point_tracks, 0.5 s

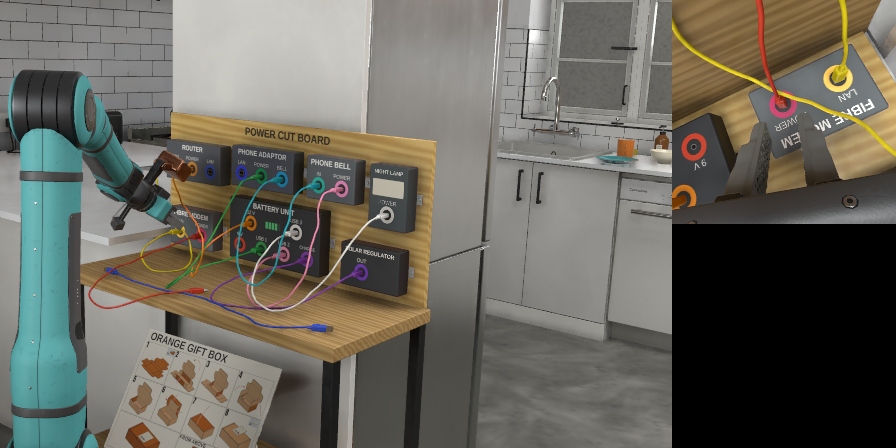R -394 -5 2101, 38 42 82, -75 -37 54, 24. Camera 545, 4 -98 -20
0: (145.0, 199.0, 2.003)
1: (178.8, 224.5, 2.089)
2: (166.9, 217.7, 2.113)

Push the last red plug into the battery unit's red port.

0: (107.0, 182.6, 1.911)
1: (144.6, 214.1, 1.985)
2: (139.2, 210.2, 2.004)
